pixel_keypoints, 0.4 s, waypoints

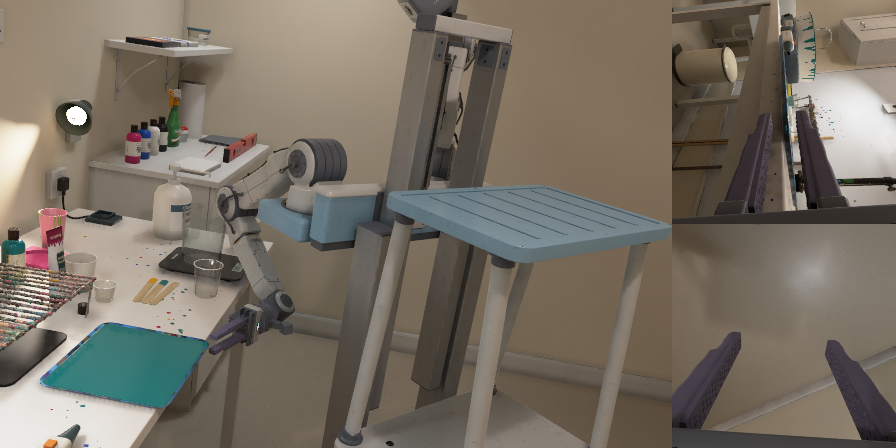R 305 -135 2068, -15 95 28, -74 -29 60, 80. L -251 248 1375, -45 19 -87, 14 -95 -28, 22. Camera 1408, 15 -95 -28

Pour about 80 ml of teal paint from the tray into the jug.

L405654486373668485371696485
